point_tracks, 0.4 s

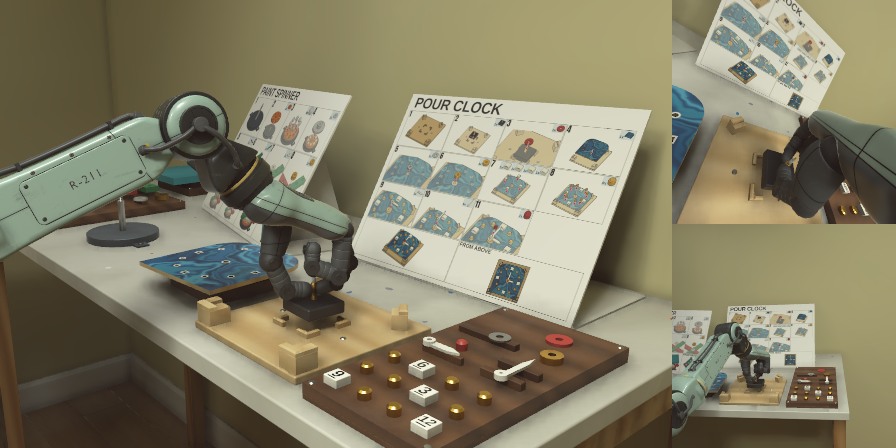R -24 92 870, 9 96 27, 96 -16 24, 0, tips 22 44 128, 25 65 130, 8 54 76, -14 52 67. Camera 1164, 0 -97 -24
0: (305.6, 203.5, 0.838)
1: (307.6, 299.5, 0.868)
2: (323.3, 296.4, 0.873)
3: (0.022, 0.044, 0.128)
4: (0.025, 0.065, 0.130)
5: (0.008, 0.054, 0.076)
6: (-0.014, 0.052, 0.067)

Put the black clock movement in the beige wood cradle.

0: (300.6, 218.3, 0.837)
1: (306.5, 312.0, 0.872)
2: (321.9, 307.9, 0.878)
3: (0.023, 0.048, 0.126)
4: (0.026, 0.061, 0.128)
5: (0.008, 0.053, 0.076)
